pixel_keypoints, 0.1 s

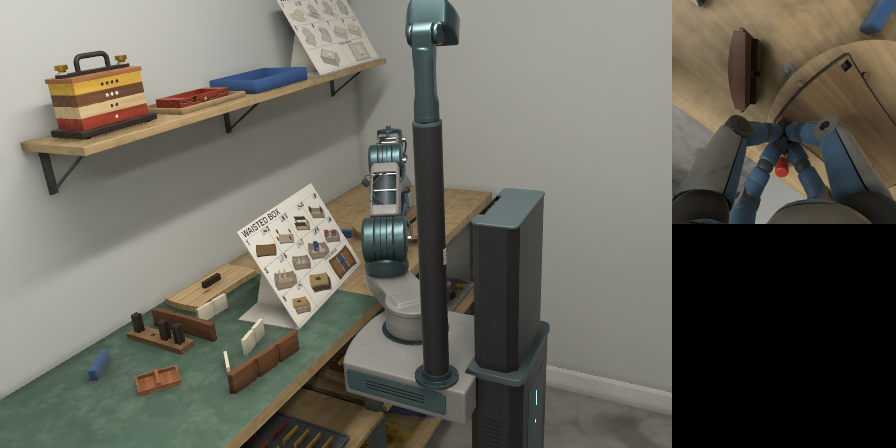R 201 -25 2069, 10 93 36, 52 -35 78, 13, tips 0 -16 156, 16 0 157, 0 16 157, -16 0 157. Base. Camera 817, -9 -93 -35

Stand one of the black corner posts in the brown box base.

R556438501557491503560488499t500519489i469500478m501468477r531500478
